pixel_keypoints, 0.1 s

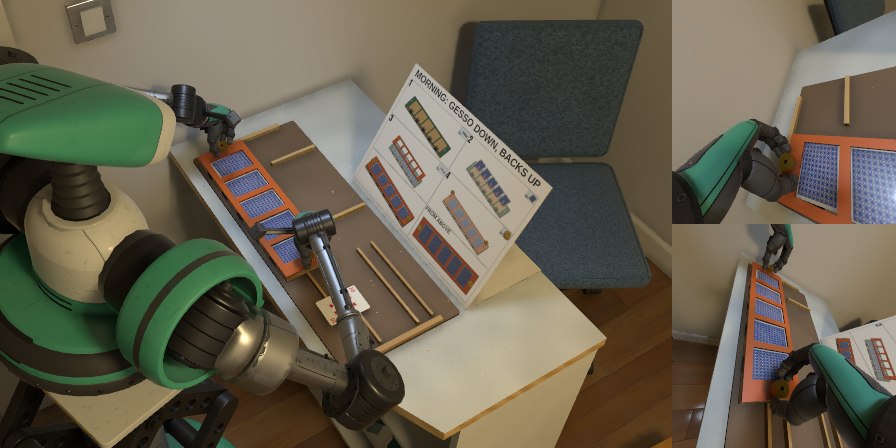R -60 61 1655, 0 67 74, -5 -74 67, 32, tips 15 23 124, 24 70 125, 6 70 125, -10 40 62, -21 39 57. L -257 -177 1863, 1 68 73, -33 69 -64, 33, tips 15 -23 124, 24 -71 126, 6 -70 125, -10 -41 63, -21 -39 58. Base. Camera 2099, 1 -67 -74

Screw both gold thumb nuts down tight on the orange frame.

R469482500476556502463530499t500500500i500500500m500500500r500500503l500500502 L380320500386392501385371500t500500500i500500500m500500500r500500501l500500501 B500500500
